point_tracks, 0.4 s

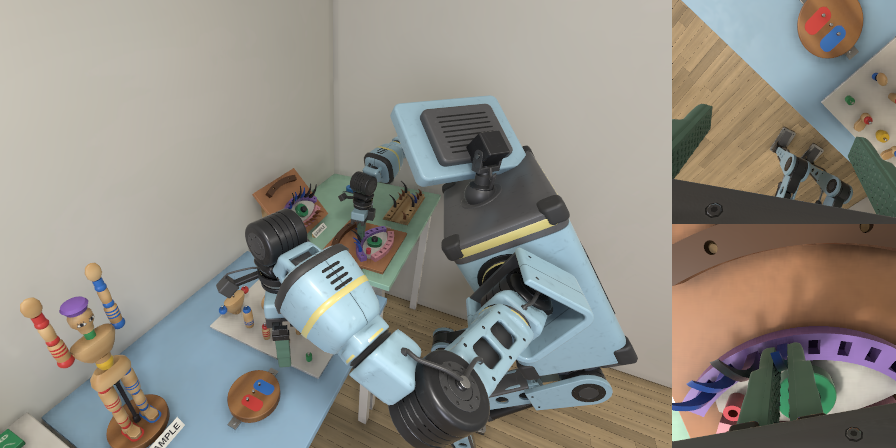R 93 39 1271, 0 85 53, 37 -50 79, 8. L -91 196 625, -1 85 53, -9 -53 85, 110. Base. Camera 1492, -1 -85 -53
0: (361.5, 205.3, 1.207)
1: (359.0, 235.6, 1.260)
2: (361.3, 231.7, 1.282)
10: (280.0, 280.4, 0.562)
11: (286.2, 304.7, 0.680)
12: (283.6, 361.7, 0.570)
base: (0.000, 0.000, 0.000)

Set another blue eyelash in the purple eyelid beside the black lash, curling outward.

0: (361.4, 206.2, 1.209)
1: (359.2, 235.9, 1.265)
2: (360.9, 233.1, 1.281)
10: (279.9, 280.5, 0.562)
11: (286.2, 304.8, 0.681)
12: (283.5, 361.7, 0.570)
